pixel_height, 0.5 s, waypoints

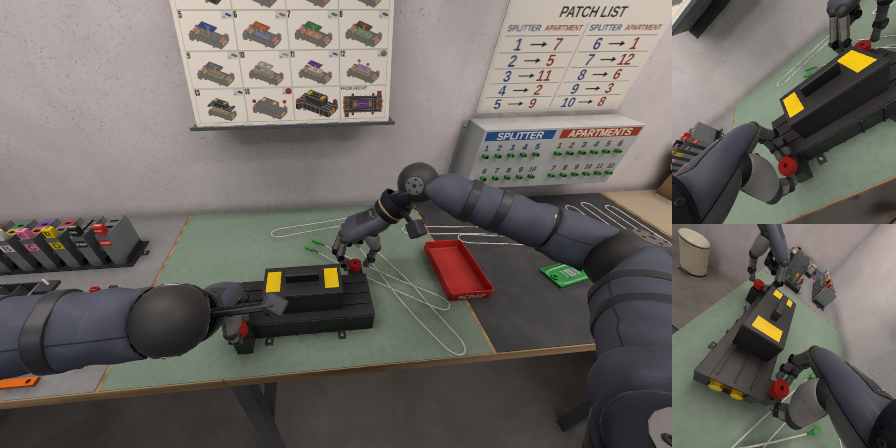R 46 447 422, 1 100 0, -100 1 2, 28, tips 15 26 124, 25 69 126, 6 68 126, -9 41 57, -22 40 52. L -172 447 262, 0 100 -1, 17 -1 -99, 27, tips 15 -28 124, 24 -70 125, 7 -69 125, -9 -40 58, -22 -40 53. Base. Head -20 39. Camera 518, 0 62 78, 100 0 0

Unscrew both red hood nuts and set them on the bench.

R355262071500596501503t500498501i500501500m500502499r499499506l500499504 L237328071500596500504t500504500i500501501m500500500r499500504l500501504 B500500500
